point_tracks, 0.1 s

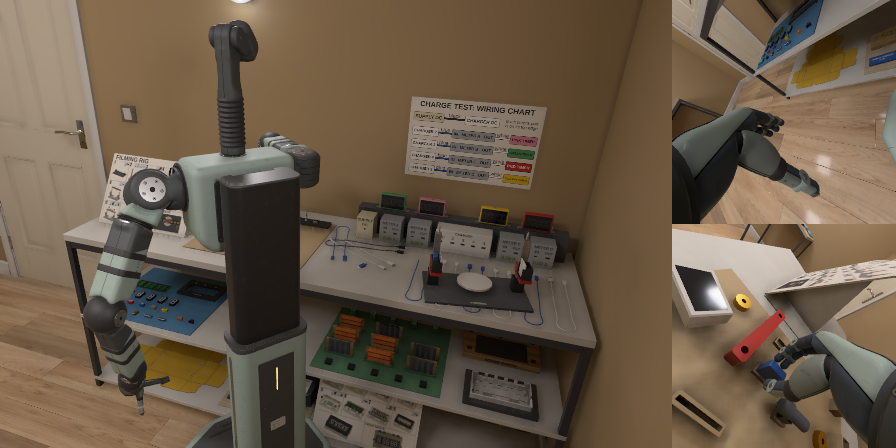R -430 1 1942, -4 91 41, -95 -16 26, 25, tips 13 20 105, 20 59 105, 5 58 105, -8 34 55. L -602 538 1444, -2 91 42, 56 36 -75, 81, tips 13 10 103, 18 -89 104, 3 -90 105, -11 -90 102. Base. Camera 1620, 3 -92 -40
0: (228.1, 195.7, 1.893)
1: (234.6, 224.2, 1.936)
2: (224.6, 222.4, 1.948)
3: (0.013, 0.020, 0.105)
4: (0.020, 0.059, 0.105)
5: (0.005, 0.058, 0.105)
6: (-0.008, 0.034, 0.055)
10: (130.6, 369.5, 1.394)
11: (140.9, 411.1, 1.407)
12: (132.7, 389.9, 1.482)
13: (0.013, 0.010, 0.103)
14: (0.018, -0.089, 0.104)
15: (0.003, -0.090, 0.105)
16: (-0.011, -0.090, 0.102)
base: (0.000, 0.000, 0.000)

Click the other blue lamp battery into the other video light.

0: (228.1, 195.7, 1.893)
1: (233.5, 223.9, 1.937)
2: (225.7, 222.6, 1.947)
3: (0.013, 0.026, 0.105)
4: (0.020, 0.053, 0.105)
5: (0.005, 0.053, 0.105)
10: (130.7, 369.4, 1.394)
11: (141.0, 411.1, 1.407)
12: (132.8, 389.9, 1.482)
